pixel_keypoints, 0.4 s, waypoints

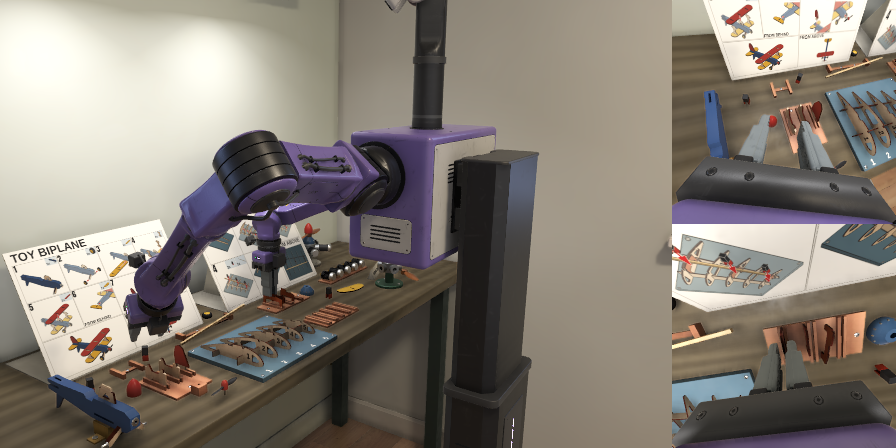R -189 190 1743, -1 97 23, 56 -18 81, 12. L -369 207 1192, -37 55 75, 86 -11 50, 40. Base. Camera 628, 1 -97 -22

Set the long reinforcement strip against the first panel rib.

R433534499431596502436593497 L320615500327652500295661501
